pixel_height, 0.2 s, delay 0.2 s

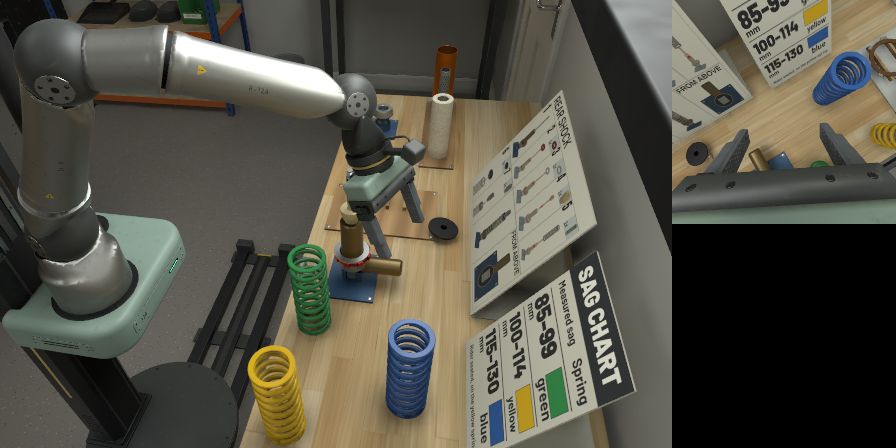R 77 557 580, 33 91 -25, -61 1 -79, 87. Camera 800, -3 68 74, 100 4 0

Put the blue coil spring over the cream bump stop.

R407295221500507500505
